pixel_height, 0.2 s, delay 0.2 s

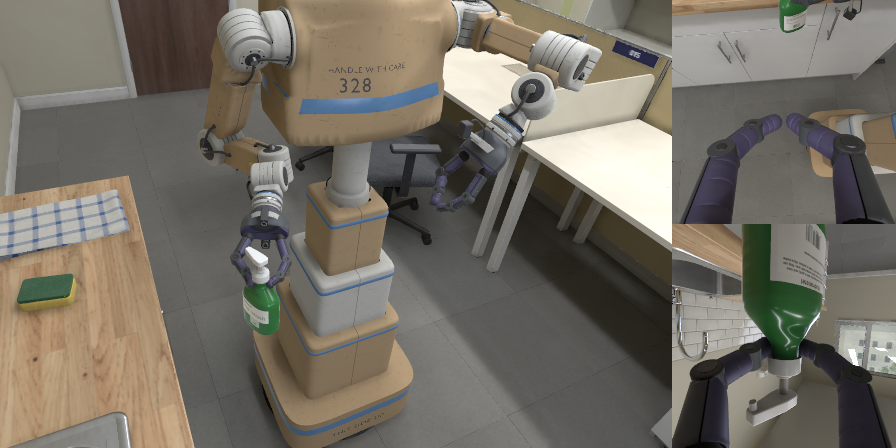R -92 618 602, 3 31 -95, 100 0 3, 19, tips 0 -17 145, 0 18 146. L 226 495 702, -55 80 -24, -39 0 92, 3, tips 0 10 146, 0 -9 146. Camera 776, 4 62 78, 100 -7 0

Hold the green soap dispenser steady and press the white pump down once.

R316274158500473500485t500521490i500467483 L432206273500500500501t500499500i500500500
